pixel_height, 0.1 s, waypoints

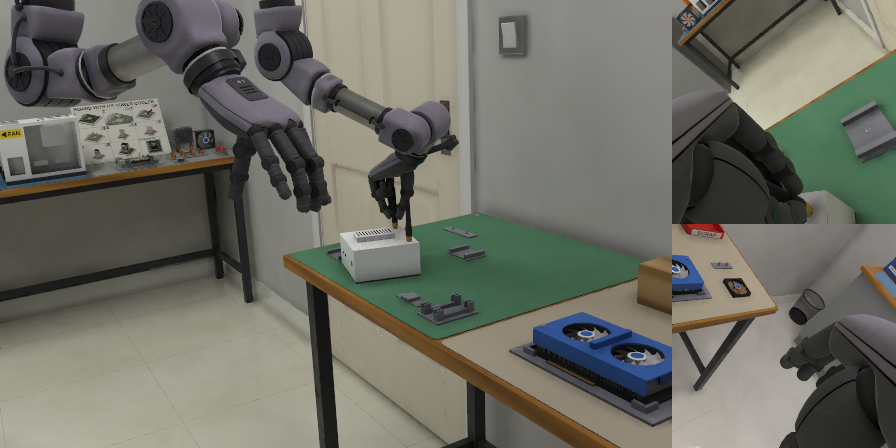R -81 172 785, 0 100 0, 85 0 -53, 96, tips 15 -12 123, 26 105 124, 5 106 125, -16 106 122, -40 102 103. L 100 371 1434, -5 100 0, 61 3 -79, 5, tips 15 -35 124, 21 -54 125, 5 -56 125, -12 -43 56, -28 -40 50. Base. Camera 475, -2 26 96, 100 7 0

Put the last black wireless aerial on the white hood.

R274193303t500500500 L394211104500526500495t501486496i499507498m500506497r500500500l500500500 B500500500
